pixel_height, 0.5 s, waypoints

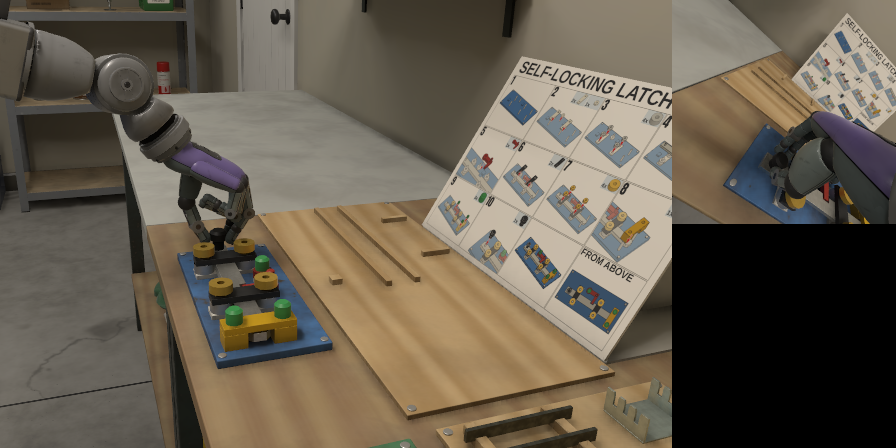R -148 331 838, 0 100 0, 94 0 34, 17, tips 15 31 122, 24 64 122, 7 63 124, -8 29 65, -17 31 57. Base. Camera 376, 1 35 94, 100 -3 0

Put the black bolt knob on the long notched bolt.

R216224056500500500507t500495500i500504500m500505499r499500500l499500500 B500500500
